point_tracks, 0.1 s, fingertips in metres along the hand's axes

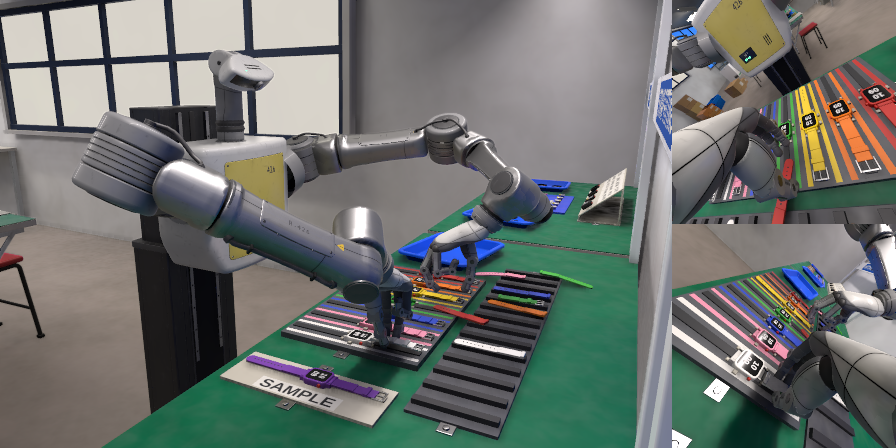R 91 196 928, 9 98 20, 49 -22 84, 16, tips 16 34 134, 25 65 135, 7 66 135, -11 47 60. L 236 126 1100, 0 97 23, 98 5 -18, 46, tips 13 -18 134, 26 -86 136, 7 -77 136, -11 -44 71. Base. Camera 444, -1 -97 -24
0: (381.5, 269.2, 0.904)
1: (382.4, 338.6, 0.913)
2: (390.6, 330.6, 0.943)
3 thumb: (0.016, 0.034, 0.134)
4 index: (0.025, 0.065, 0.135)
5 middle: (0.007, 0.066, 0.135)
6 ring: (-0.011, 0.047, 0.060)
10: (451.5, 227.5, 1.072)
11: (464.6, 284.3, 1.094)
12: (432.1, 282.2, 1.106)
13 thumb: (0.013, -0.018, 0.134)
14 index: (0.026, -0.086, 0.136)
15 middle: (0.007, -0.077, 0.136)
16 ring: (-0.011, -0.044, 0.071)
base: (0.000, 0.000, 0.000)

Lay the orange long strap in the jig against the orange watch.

0: (381.4, 269.3, 0.904)
1: (384.1, 337.0, 0.919)
2: (388.9, 332.3, 0.936)
3 thumb: (0.013, 0.044, 0.131)
4 index: (0.025, 0.060, 0.134)
5 middle: (0.006, 0.062, 0.133)
6 ring: (-0.011, 0.046, 0.060)
10: (467.9, 228.6, 1.063)
11: (477.1, 287.1, 1.078)
12: (452.9, 282.1, 1.107)
13 thumb: (0.015, -0.027, 0.134)
14 index: (0.026, -0.075, 0.136)
15 middle: (0.007, -0.073, 0.136)
